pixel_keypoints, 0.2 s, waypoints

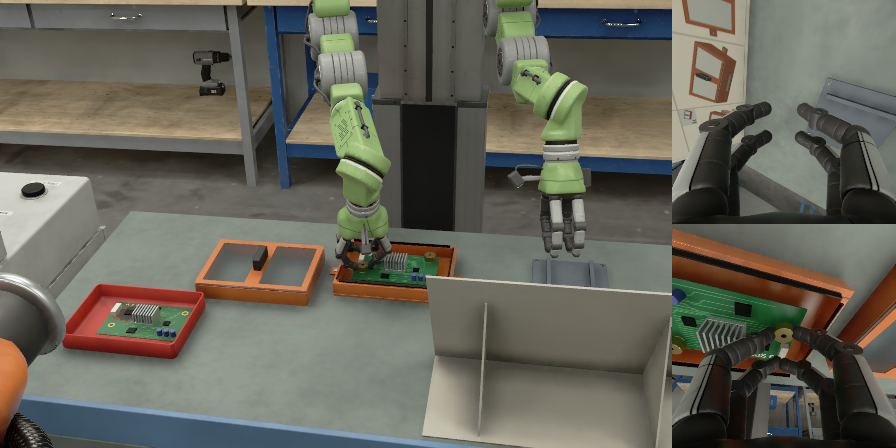R 51 64 1619, 1 64 77, -100 7 -4, 15, tips 18 -15 146, 18 16 146, -18 1 139, -18 -9 144. L 392 40 1440, 5 99 14, 3 -14 99, 27, tips 18 21 146, 18 -21 147, -18 -21 147, -18 21 146. Base. Camera 917, -5 -86 -50

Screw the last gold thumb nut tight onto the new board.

R520488501533549498522547502t501517492i500475488m500493497r500516491 L723430500720528502727536498t500499500i500500500m500500500r500500500 B500500500
